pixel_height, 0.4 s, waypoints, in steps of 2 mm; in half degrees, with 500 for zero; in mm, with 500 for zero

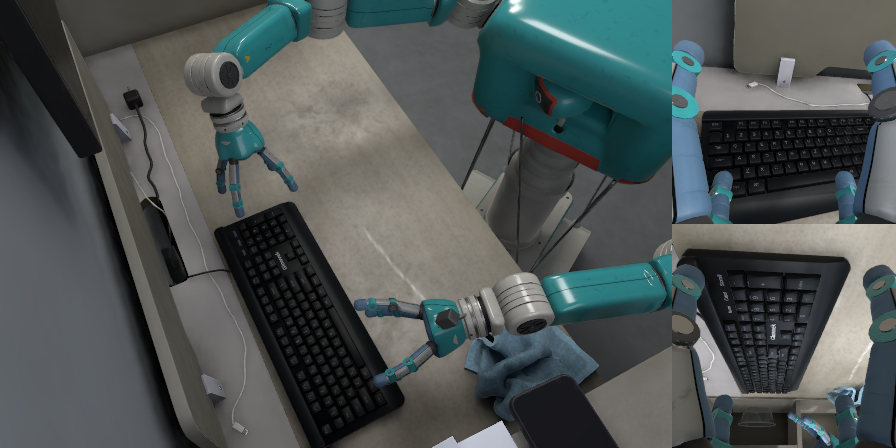R -146 782 555, 23 90 -37, 93 -31 -19, 126, tips 0 -73 123, 72 0 123, 0 72 123, -72 0 123. L 56 747 253, -95 25 -18, -31 -83 47, 126, tips 0 73 123, 73 0 123, 0 -73 123, -73 0 123. Camera 1642, 0 85 52, 100 0 0

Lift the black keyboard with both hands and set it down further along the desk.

R258199409500500501500 L374350427
